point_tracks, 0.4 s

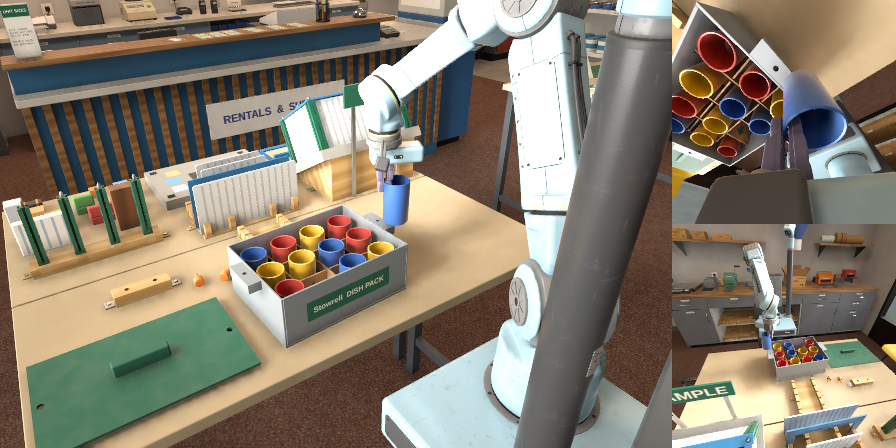R 99 -81 1033, 4 87 50, 99 -8 7, 5. Base. Camera 661, -3 -87 -50
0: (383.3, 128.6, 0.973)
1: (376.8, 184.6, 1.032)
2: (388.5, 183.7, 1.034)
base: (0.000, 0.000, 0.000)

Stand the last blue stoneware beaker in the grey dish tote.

0: (346.1, 143.2, 0.914)
1: (342.7, 201.8, 0.972)
2: (352.8, 200.9, 0.974)
